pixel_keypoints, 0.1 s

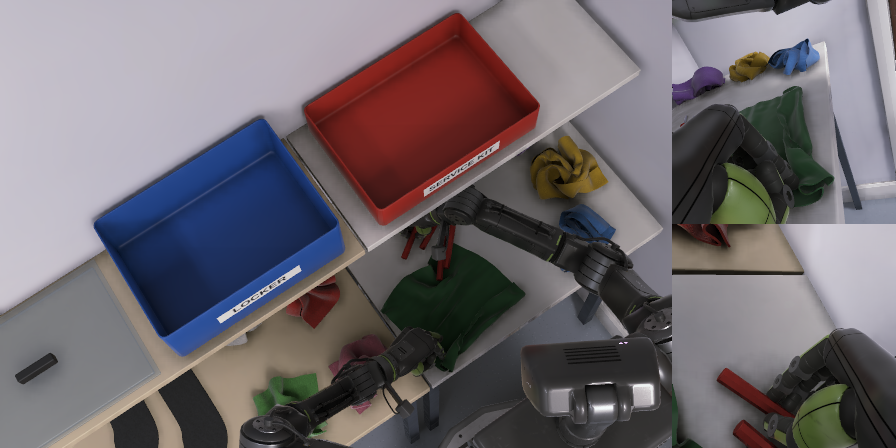R 165 19 2047, 10 37 93, -94 -28 21, 7, tips 15 34 124, 22 56 126, 4 56 125, -12 53 121, -28 52 109. L 214 271 1946, 57 23 79, -52 85 13, 0, tips 21 -44 80, 17 -48 124, 7 -44 75, -10 -40 66, -22 -38 60. Base. Camera 1932, -10 -37 -92

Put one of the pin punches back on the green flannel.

R573480500579513500570510499t502518494i499489496m500496498r500499499l500500500 L573684500t501500500i500500500m499501501r500500500l500500500 B500500500
